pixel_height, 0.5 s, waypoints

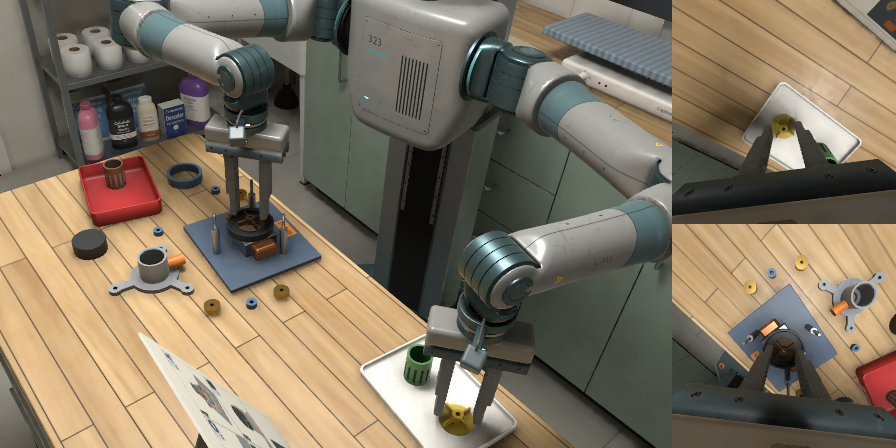R -114 692 918, 0 100 0, -98 0 20, 42. L 211 746 551, 0 100 0, -98 0 21, 42. Camera 777, 3 62 79, 100 -5 0

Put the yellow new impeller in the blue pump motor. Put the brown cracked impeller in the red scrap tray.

R249215068 L458411022500499500500
